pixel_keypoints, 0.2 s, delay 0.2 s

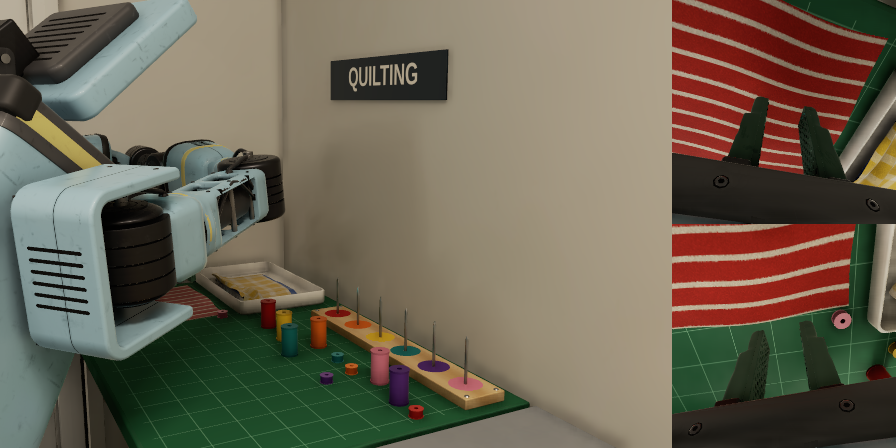R -297 102 1367, 6 98 20, 82 -16 54, 28. L -387 78 1501, 4 98 20, 83 -14 53, 28. Base. Camera 418, 0 -99 -17

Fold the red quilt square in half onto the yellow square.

R335493503326588501354581503 L309476504327557504301562502 B500500500
